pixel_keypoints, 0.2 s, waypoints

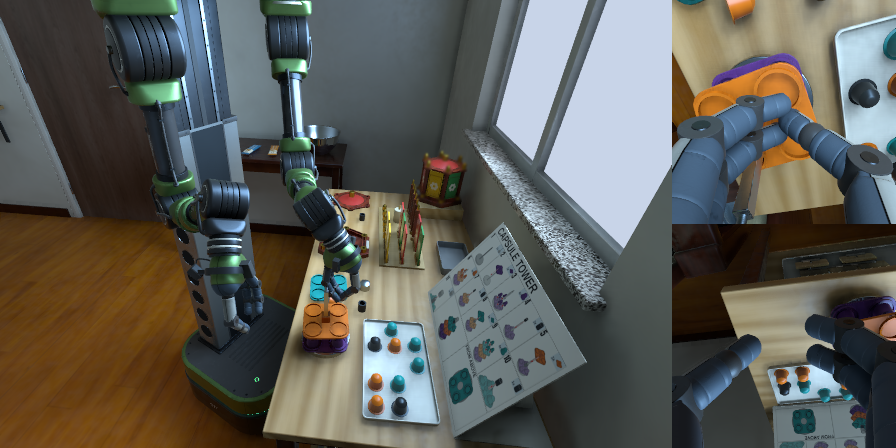R -173 184 685, 18 85 49, 13 -52 84, 31, tips 0 -25 145, 12 23 146, -12 23 146. L 11 174 854, -3 85 53, 91 24 -33, 0, tips 0 5 145, 12 -4 146, -12 -4 146. Base. Camera 722, 3 -85 -53

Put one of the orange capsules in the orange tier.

R392567503408653501417621507t500498500i500503500m500503500 L507546500t500497499i500502499m500502499
